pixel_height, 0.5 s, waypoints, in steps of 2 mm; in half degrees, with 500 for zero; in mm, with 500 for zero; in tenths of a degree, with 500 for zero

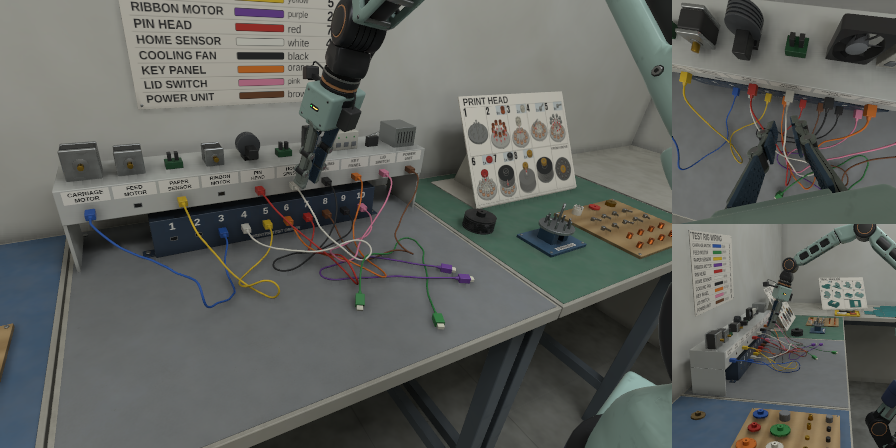R -36 293 721, -26 95 20, 61 0 79, 25. Base. Camera 1263, 3 49 87, 100 -6 0

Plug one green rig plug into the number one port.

R323179488501423504500 B500500500
